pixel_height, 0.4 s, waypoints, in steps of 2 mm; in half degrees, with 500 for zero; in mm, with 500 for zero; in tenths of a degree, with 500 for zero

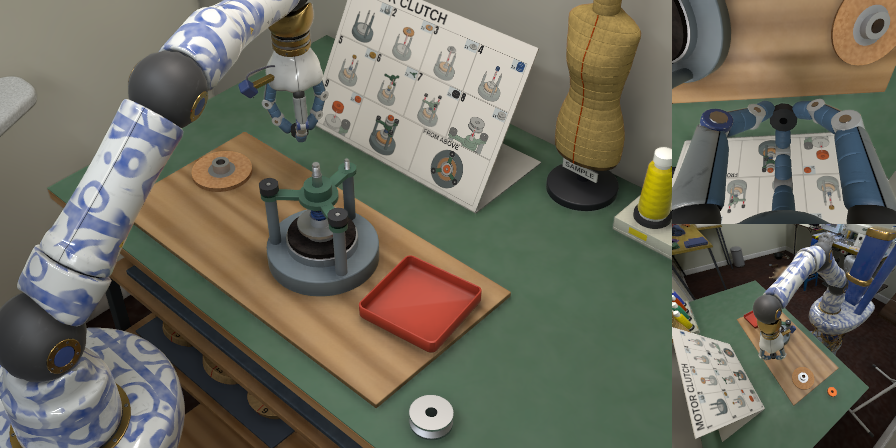R -112 945 1328, -1 100 0, -19 0 98, 23, tips 0 -20 146, 16 10 146, -18 9 146. Base. Camera 1872, -4 66 75, 100 5 0

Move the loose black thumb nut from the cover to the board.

R299159427500573500485t500512495i487491493m514492493 B500500500
